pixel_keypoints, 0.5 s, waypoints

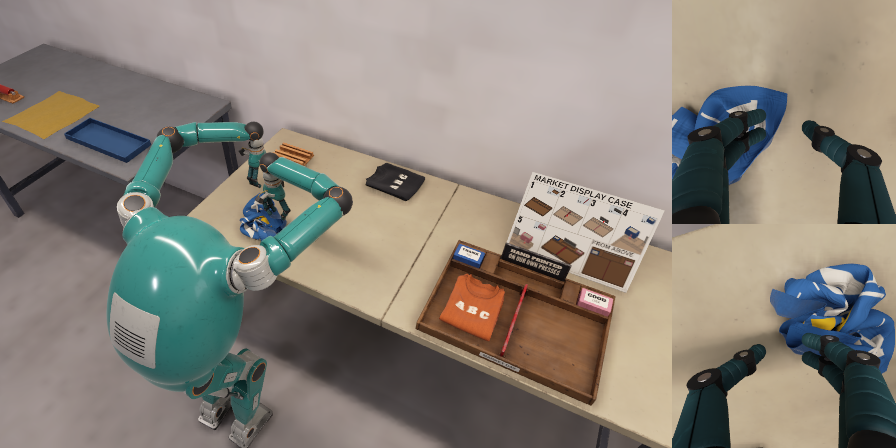R -217 -39 1831, 2 71 71, -78 -43 45, 39, tips 0 -29 145, 12 27 146, -12 28 146. L -304 -179 2007, 1 71 71, 49 -62 61, 39, tips 0 29 145, 12 -28 146, -12 -28 146. Base. Camera 2176, -1 -71 -71

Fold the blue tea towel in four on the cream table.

R437446500446487501436479498t500500501i500500500m500500500 L424416527431446526421459521t500500500i500500500m500500500 B500500500
